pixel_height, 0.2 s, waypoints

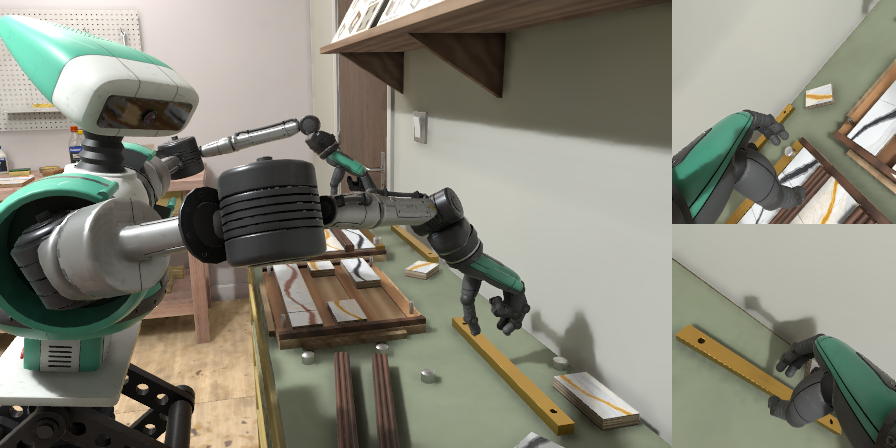R 236 376 786, -1 100 0, 98 1 20, 33, tips 15 25 124, 23 72 125, 6 73 125, -10 40 66, -21 39 59. L 34 294 1332, -1 100 0, -100 -1 10, 65, tips 15 -7 124, 24 -87 125, 7 -87 125, -10 -41 66, -22 -39 60. Base. Camera 463, 0 25 97, 100 2 0

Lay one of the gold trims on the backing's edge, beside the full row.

R502336075500501498495t500502500i500498500m500498500r500501499l500500500 L351203170500500500499t500500500i500501500m500501500r500500500l500500500 B500500500
